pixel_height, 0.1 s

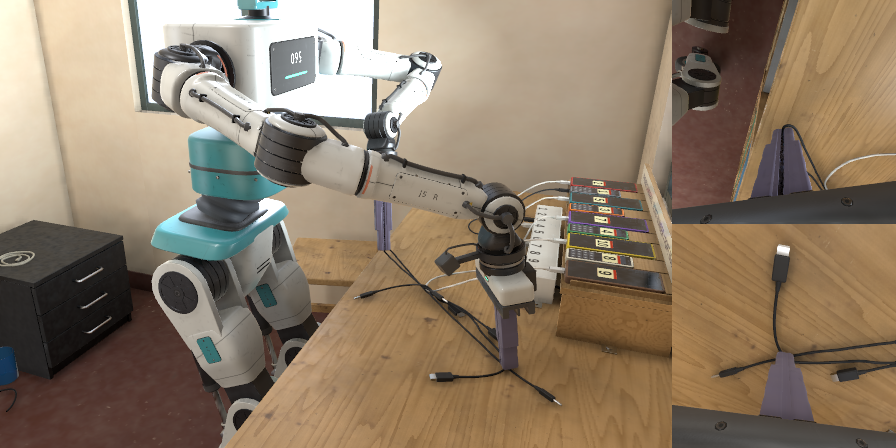R 272 539 771, 17 98 1, -7 0 100, 0. L 104 516 1165, 3 94 -34, 100 0 9, 2. Base. Camera 557, 0 37 93, 100 0 0

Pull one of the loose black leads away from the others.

R508359017500500500501 L387239041501508500498 B500500500
